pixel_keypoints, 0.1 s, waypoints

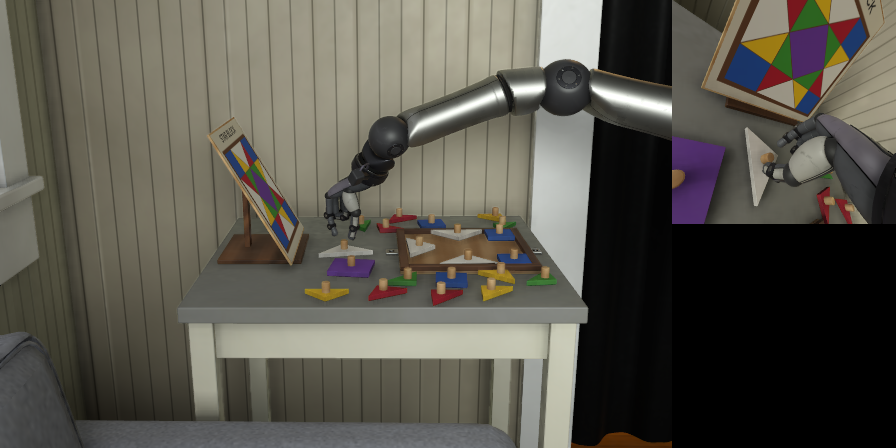R 13 13 1325, 2 96 27, -74 -16 66, 16, tips 12 19 104, 13 59 106, 5 36 62, -9 34 55. Base. Camera 406, -2 -96 -27

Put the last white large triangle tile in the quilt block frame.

R505414502512515503500510500t500503500i500497500m500500499r500500499 B500500500
